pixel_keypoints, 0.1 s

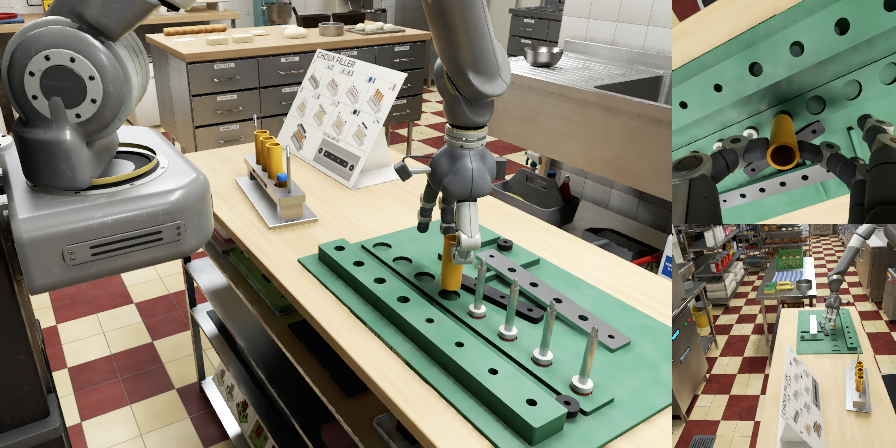R 187 41 916, 0 90 44, -5 -44 90, 26, tips 0 -27 157, 30 97 175, 0 23 159, -30 98 175. Base. Camera 1375, 0 -90 -44

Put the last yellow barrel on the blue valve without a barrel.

R623432500618543507613529493t500511496i500497502m500482491r500499501 B500500500
